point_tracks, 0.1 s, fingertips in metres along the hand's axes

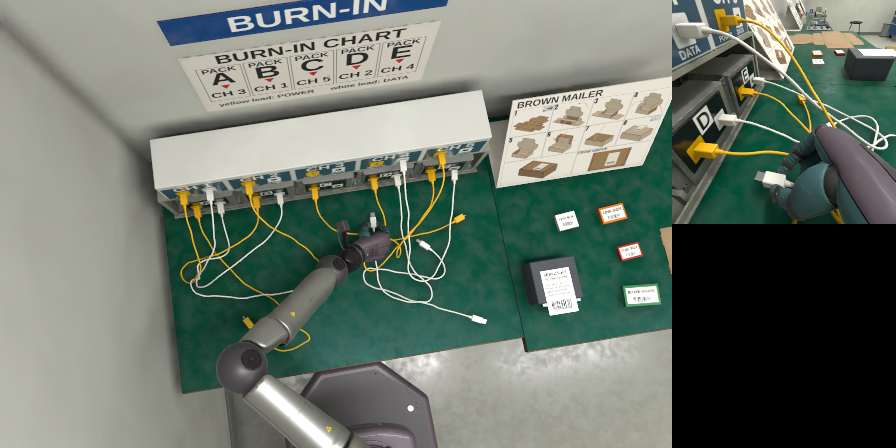R 101 4 1567, -1 -45 89, 100 -1 1, 3, tips 15 34 124, 16 60 126, 6 45 63, -10 41 56, -22 41 51. Base. Camera 1581, 0 -19 -98
0: (375.8, 246.3, 1.460)
1: (368.3, 224.6, 1.567)
2: (376.8, 224.5, 1.567)
3 thumb: (0.015, 0.034, 0.124)
4 index: (0.016, 0.060, 0.126)
5 middle: (0.006, 0.045, 0.063)
6 ring: (-0.010, 0.041, 0.056)
7 little: (-0.022, 0.041, 0.051)
base: (0.000, 0.000, 0.000)

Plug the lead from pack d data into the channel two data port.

0: (374.4, 242.7, 1.405)
1: (367.3, 220.4, 1.512)
2: (375.0, 220.3, 1.512)
3 thumb: (0.017, 0.050, 0.119)
4 index: (0.018, 0.044, 0.120)
6 ring: (-0.011, 0.042, 0.056)
7 little: (-0.021, 0.041, 0.051)
